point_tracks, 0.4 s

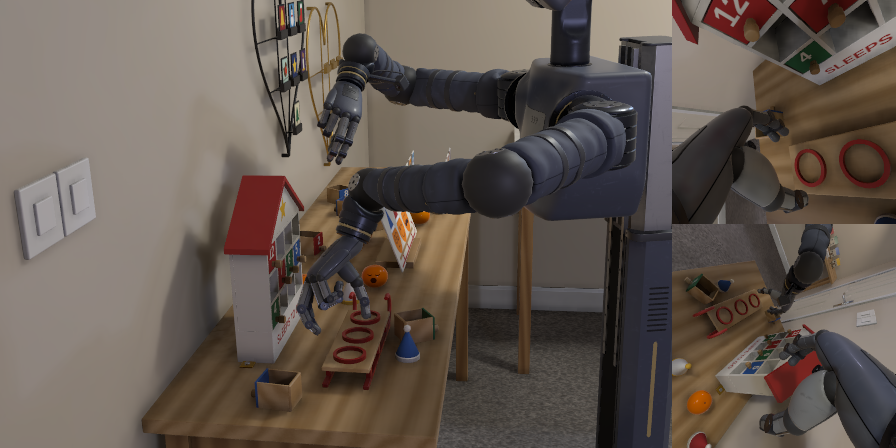R -3 -144 1708, -39 89 24, 7 29 -96, 73, tips 15 3 125, 24 90 126, 6 91 126, -10 41 66, -21 39 59. L 7 158 1437, 26 96 3, 95 -27 16, 72, tips 15 -3 125, 24 -90 126, 7 -90 126, -10 -41 66, -22 -39 59. Base. Camera 667, -4 -96 -29
0: (356.9, 94.3, 1.680)
1: (331.7, 145.6, 1.752)
2: (335.0, 155.2, 1.664)
3: (0.015, 0.003, 0.125)
4: (0.024, 0.090, 0.126)
5: (0.006, 0.091, 0.126)
6: (-0.010, 0.041, 0.066)
7: (-0.021, 0.039, 0.059)
10: (320.0, 248.5, 1.433)
11: (365.1, 309.9, 1.444)
12: (312.6, 325.5, 1.430)
13: (0.015, -0.003, 0.125)
14: (0.024, -0.090, 0.126)
15: (0.007, -0.090, 0.126)
16: (-0.010, -0.041, 0.066)
17: (-0.022, -0.039, 0.059)
base: (0.000, 0.000, 0.000)

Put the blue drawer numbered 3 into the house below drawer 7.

0: (356.9, 94.2, 1.680)
1: (331.7, 145.5, 1.752)
2: (334.9, 155.1, 1.664)
7: (-0.021, 0.039, 0.058)
10: (310.8, 257.1, 1.401)
11: (348.2, 319.0, 1.441)
12: (298.7, 334.7, 1.404)
13: (0.015, -0.002, 0.125)
15: (0.007, -0.091, 0.126)
17: (-0.021, -0.039, 0.060)
